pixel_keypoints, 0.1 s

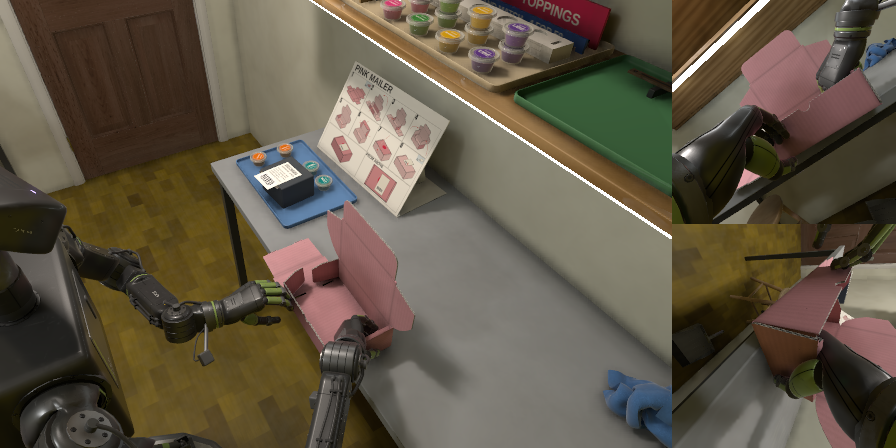R 77 270 1109, 67 31 67, -52 -44 73, 7, tips 15 35 124, 20 56 124, 4 57 124, -12 54 121, -27 60 109. L -123 200 1154, 68 30 67, -62 72 31, 29, tips 15 -24 124, 21 -69 125, 4 -67 125, -13 -70 121, -27 -72 109. Base. Camera 1775, 0 -73 -68

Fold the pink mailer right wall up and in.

R495683515537697514531688510t502517494i500496499m500500500r500500499l500500500 L404615500439642501453618499t499499500m500495501r500501500l500500500 B500500500
